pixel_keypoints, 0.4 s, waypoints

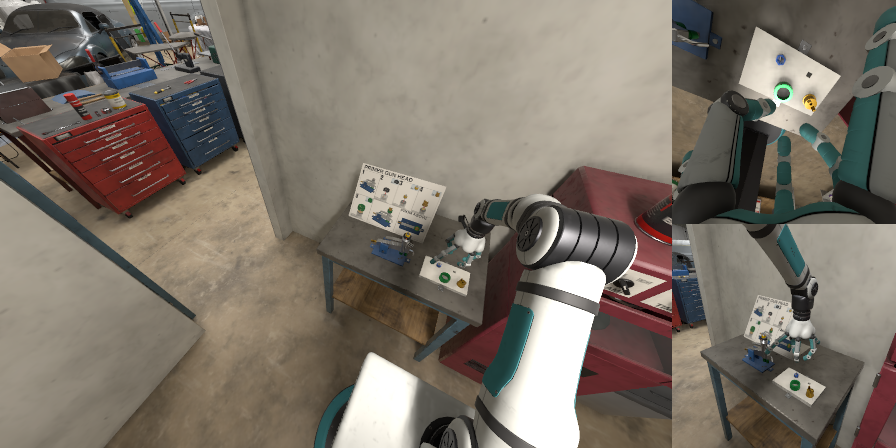R 483 130 891, 0 67 74, 56 62 -55, 42, tips 0 -29 146, 113 -36 129, 17 23 147, -17 23 147, -112 -36 129. Base. Camera 922, 0 -67 -74

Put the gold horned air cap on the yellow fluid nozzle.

R642555553622570548635586549t500500500i500500500m500500500r500500500l499500500 B500500500
